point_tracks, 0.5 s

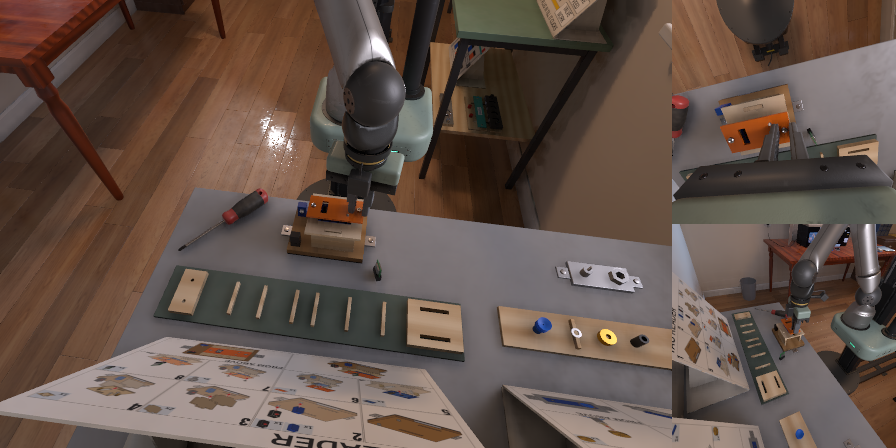R 41 -30 638, -3 59 80, 96 24 -14, 13. Camera 1359, 3 -59 -80
0: (365.1, 154.8, 0.541)
1: (349.0, 203.5, 0.640)
2: (367.5, 207.9, 0.635)

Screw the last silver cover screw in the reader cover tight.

0: (365.0, 155.0, 0.541)
1: (355.6, 201.6, 0.643)
2: (360.9, 210.0, 0.632)
